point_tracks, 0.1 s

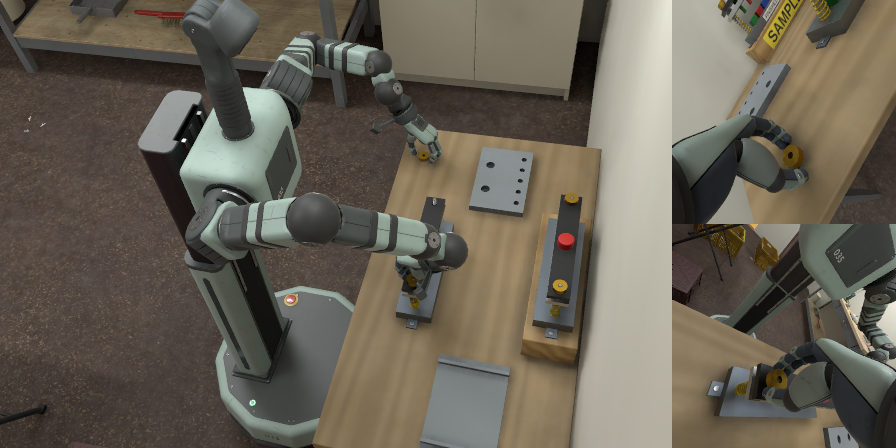R 163 117 1576, 14 61 78, -68 -51 53, 22, tips 13 21 105, 19 55 105, 5 55 105, -8 35 50. L 229 -181 1948, 12 61 78, -85 -34 40, 40, tips 13 -13 104, 20 -66 105, 6 -65 105, -8 -34 55. Base. Camera 1461, -13 -61 -78
0: (407.8, 244.9, 1.483)
1: (419.0, 283.6, 1.565)
2: (404.4, 272.8, 1.587)
3: (0.013, 0.021, 0.105)
4: (0.019, 0.055, 0.105)
5: (0.005, 0.055, 0.105)
6: (-0.008, 0.035, 0.050)
10: (421.0, 121.2, 1.854)
11: (412.3, 150.5, 1.960)
12: (432.8, 157.4, 1.936)
13: (0.013, -0.013, 0.104)
14: (0.020, -0.066, 0.105)
15: (0.006, -0.065, 0.105)
16: (-0.008, -0.034, 0.055)
base: (0.000, 0.000, 0.000)

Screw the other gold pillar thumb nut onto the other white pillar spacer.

0: (407.7, 244.9, 1.483)
1: (416.2, 281.6, 1.570)
2: (406.9, 274.7, 1.584)
3: (0.014, 0.026, 0.104)
4: (0.020, 0.053, 0.104)
5: (0.005, 0.053, 0.104)
6: (-0.008, 0.035, 0.051)
10: (421.1, 121.6, 1.854)
11: (412.6, 150.9, 1.960)
12: (432.9, 157.7, 1.937)
16: (-0.008, -0.034, 0.056)
